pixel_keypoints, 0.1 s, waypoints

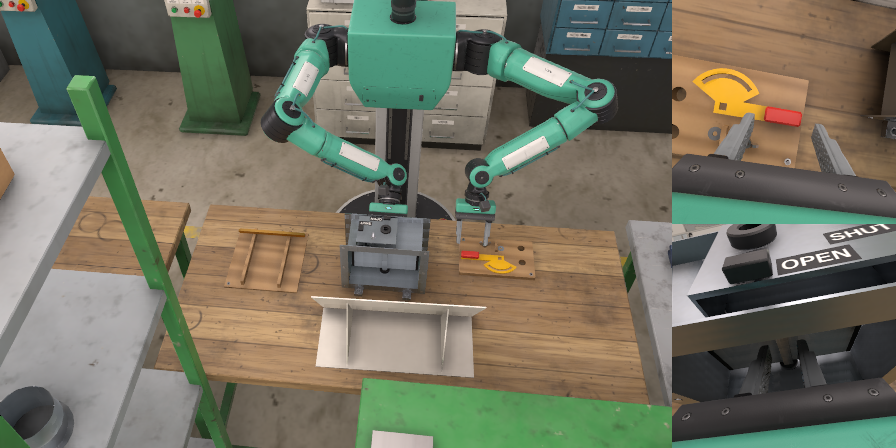R 145 62 1923, -10 97 -20, -99 -8 11, 31. L 403 46 1959, -1 92 39, -99 -6 11, 68. Base. Camera 1579, -4 -67 -75

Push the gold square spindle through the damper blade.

R546453509550513513534511516 L638466500619520500649523500 B500500500
